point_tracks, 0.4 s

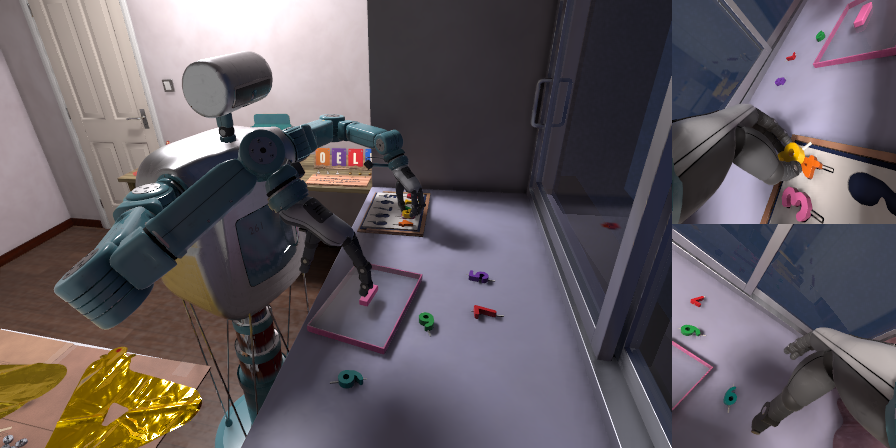R -3 84 656, 7 88 46, 86 19 -48, 96, tips 15 -12 123, 21 106 124, 4 106 125. L 226 -41 1254, 7 89 46, -59 -33 73, 25, tips 16 -25 124, 21 -66 125, 4 -65 125. Base. Camera 622, -7 -89 -46
0: (327.5, 208.0, 0.601)
1: (304.0, 265.8, 0.684)
2: (364.8, 283.4, 0.629)
3: (0.015, -0.012, 0.123)
4: (0.021, 0.106, 0.124)
5: (0.004, 0.106, 0.125)
10: (408.1, 173.5, 1.199)
11: (402.3, 207.5, 1.271)
12: (412.8, 212.1, 1.238)
13: (0.016, -0.025, 0.124)
14: (0.021, -0.066, 0.125)
15: (0.004, -0.065, 0.125)
base: (0.000, 0.000, 0.000)

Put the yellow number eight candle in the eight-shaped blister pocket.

0: (327.5, 208.0, 0.601)
1: (304.0, 265.9, 0.684)
2: (364.8, 283.4, 0.629)
10: (396.7, 170.8, 1.227)
11: (394.5, 204.4, 1.296)
12: (398.7, 208.2, 1.270)
13: (0.016, -0.036, 0.122)
14: (0.020, -0.059, 0.123)
15: (0.004, -0.061, 0.124)
